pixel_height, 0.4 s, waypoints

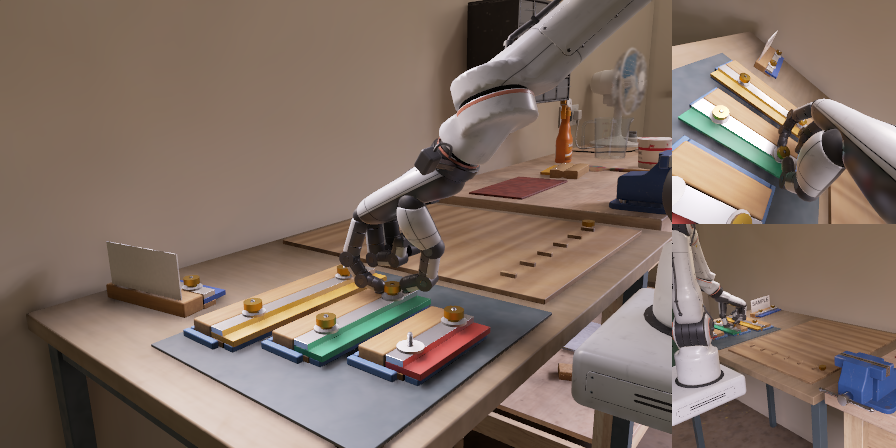R 69 281 737, 1 100 0, -73 0 68, 1, tips 13 50 155, 36 82 157, 9 63 99, -14 58 88, -31 57 80. Camera 317, -1 24 97, 100 4 0

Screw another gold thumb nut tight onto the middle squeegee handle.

R393292035499500500499t514504497i491496497m500500498r500501499l500500500
